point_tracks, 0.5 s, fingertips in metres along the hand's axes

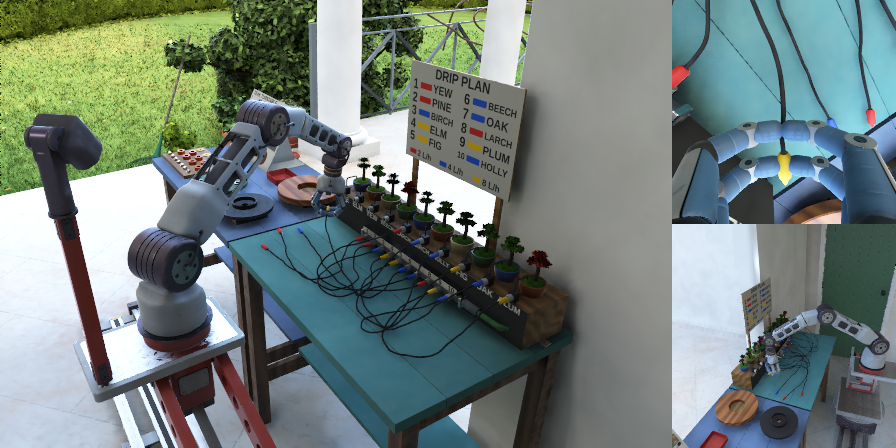R -29 -33 1878, -12 87 48, -99 -15 1, 0, tips 19 -8 130, 18 6 131, -18 11 129, -18 -11 129. Base. Camera 915, 0 -89 -46
0: (330.5, 180.9, 1.821)
1: (329.2, 213.6, 1.878)
2: (323.3, 212.8, 1.878)
3 thumb: (0.019, -0.008, 0.130)
4 index: (0.018, 0.006, 0.131)
5 middle: (-0.018, 0.011, 0.129)
6 ring: (-0.018, -0.011, 0.129)
base: (0.000, 0.000, 0.000)

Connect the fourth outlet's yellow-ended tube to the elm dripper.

0: (330.8, 175.7, 1.805)
1: (331.4, 209.2, 1.860)
2: (325.9, 207.6, 1.868)
3 thumb: (0.019, 0.007, 0.119)
4 index: (0.018, -0.018, 0.112)
5 middle: (-0.018, -0.010, 0.114)
6 ring: (-0.018, 0.011, 0.114)
